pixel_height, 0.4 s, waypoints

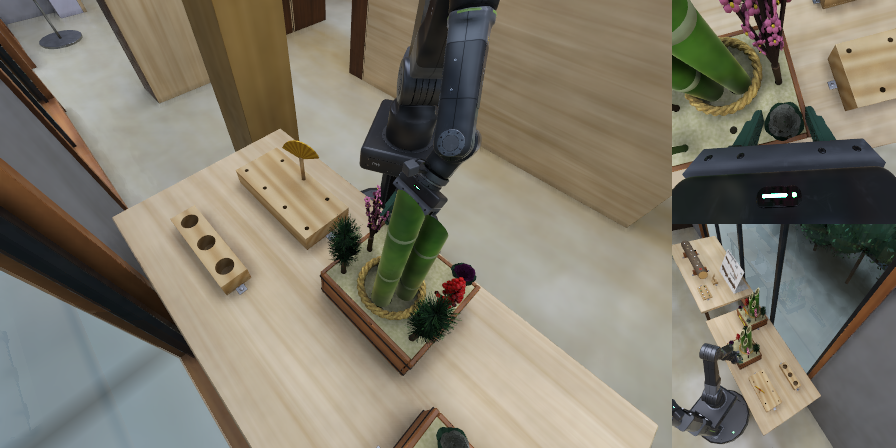R 139 580 412, -48 82 -31, -54 0 84, 60. Camera 736, 0 82 58, 100 0 0

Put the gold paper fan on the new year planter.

R409206196498489500500
